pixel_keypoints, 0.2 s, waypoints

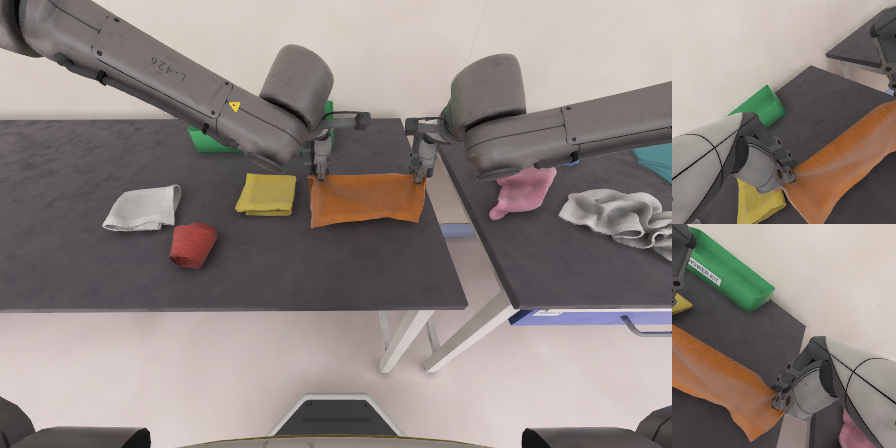R 177 -111 549, 0 66 75, 1 -75 66, 1, tips 16 37 135, 26 53 135, 6 56 137, -11 51 131. L -31 -114 542, 1 66 75, 1 75 -66, 0, tips 17 -40 135, 25 -54 136, 4 -58 135, -11 -52 132. Base. Head 0 49. Camera 483, 0 -66 -75

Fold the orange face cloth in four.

R592350541578428538577422530t506545477i493476487m499483490r500500501 L482348553t506455475i493525487m502513494r500500500 B500500500 E500500
